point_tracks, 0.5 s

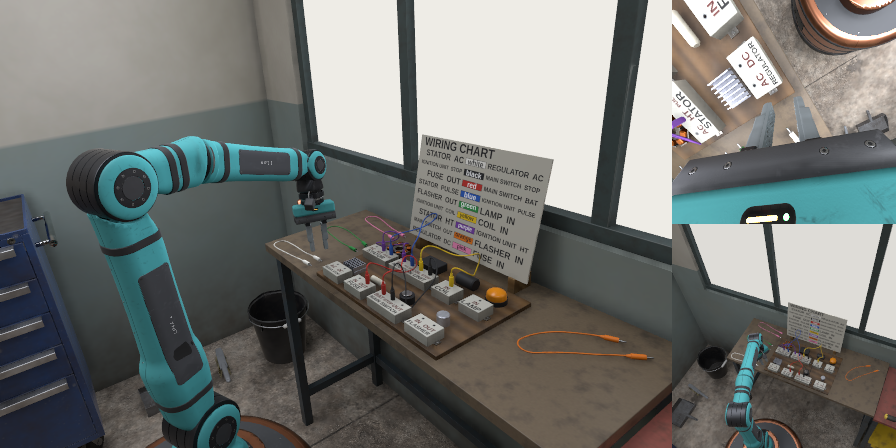R -47 60 1328, 14 97 21, -97 17 -17, 26. Base. Camera 658, -10 -92 -39
0: (311.7, 202.4, 1.303)
1: (326.1, 243.0, 1.332)
2: (309.9, 246.1, 1.324)
base: (0.000, 0.000, 0.000)

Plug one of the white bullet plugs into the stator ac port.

0: (292.3, 205.0, 1.396)
1: (312.6, 241.4, 1.400)
2: (298.6, 246.1, 1.380)
